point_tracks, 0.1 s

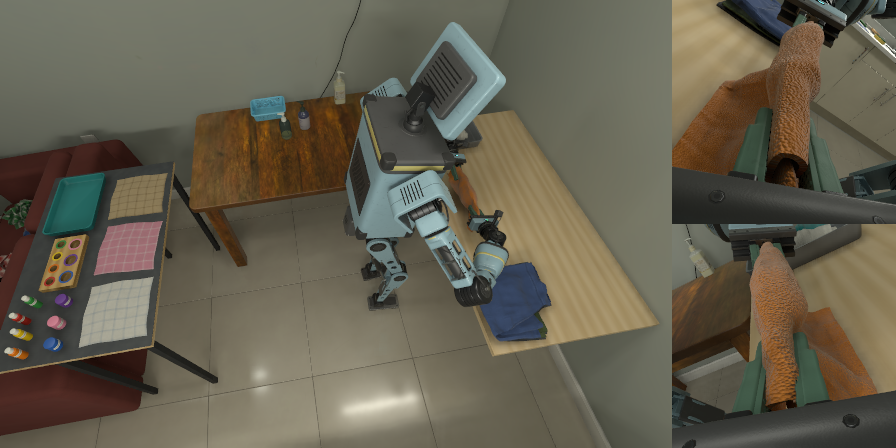R 605 -69 1552, -13 -67 73, 99 0 17, 15. L 576 -217 1654, 15 93 -33, -92 0 -40, 21. Base. Camera 2207, -4 -55 -83
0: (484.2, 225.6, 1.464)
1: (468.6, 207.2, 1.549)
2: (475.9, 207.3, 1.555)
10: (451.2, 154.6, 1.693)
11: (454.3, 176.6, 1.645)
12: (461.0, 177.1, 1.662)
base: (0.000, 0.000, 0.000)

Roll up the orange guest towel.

0: (485.3, 225.3, 1.462)
1: (470.5, 206.4, 1.545)
2: (476.0, 206.8, 1.552)
10: (452.1, 153.8, 1.691)
11: (456.1, 175.5, 1.643)
12: (460.9, 176.3, 1.658)
